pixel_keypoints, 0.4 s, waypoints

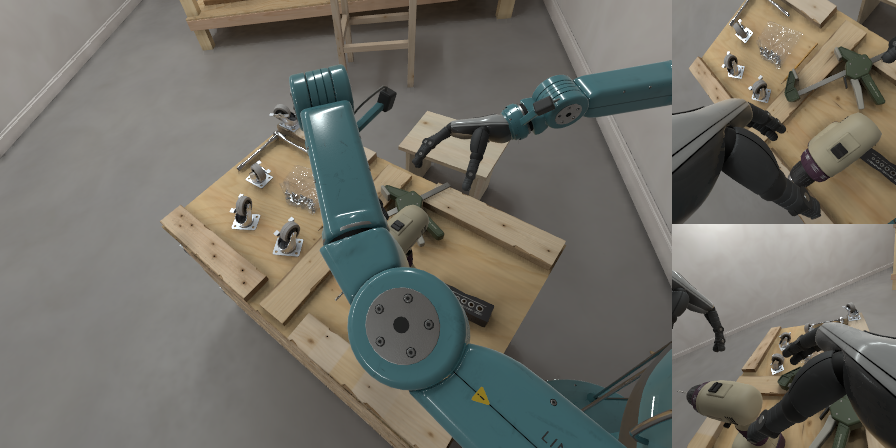R 200 -99 672, -52 85 11, -72 -50 48, 92, tips 15 -7 125, 21 100 126, 4 100 126. L 43 -21 597, 53 76 39, 51 9 -86, 91, tips 15 7 124, 21 -100 126, 4 -100 125. Camera 1396, -14 -57 -81

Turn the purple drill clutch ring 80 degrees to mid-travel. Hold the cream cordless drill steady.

done
